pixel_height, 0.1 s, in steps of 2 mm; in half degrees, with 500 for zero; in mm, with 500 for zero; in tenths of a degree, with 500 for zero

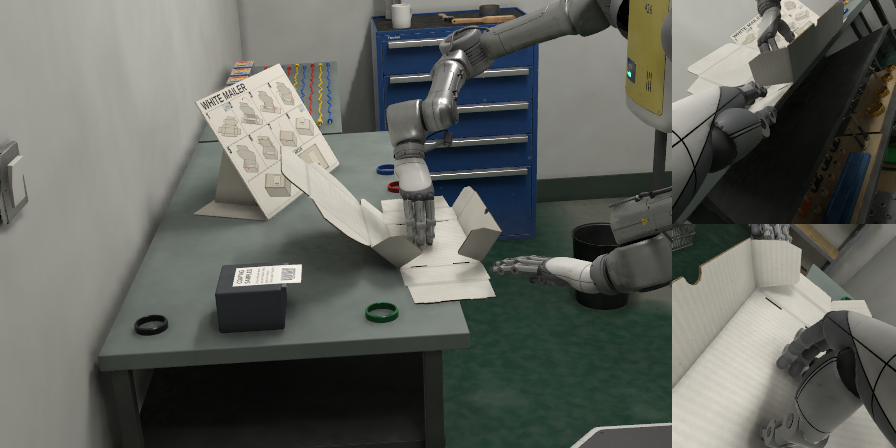R 134 681 1735, -1 100 0, 3 0 -100, 58, tips 13 14 134, 25 88 136, 6 89 135, -11 90 131. L 322 726 1437, -31 91 28, 64 42 -64, 39, tips 30 -105 101, 29 -155 105, 5 -166 110, -19 -157 105. Base. Camera 1580, -2 35 94, 100 6 0

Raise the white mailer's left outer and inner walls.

R423233446501500499503t500499500i500500500m501501501r500501500 L558312423504484503500t500500501i500500501r499500500 B500500500
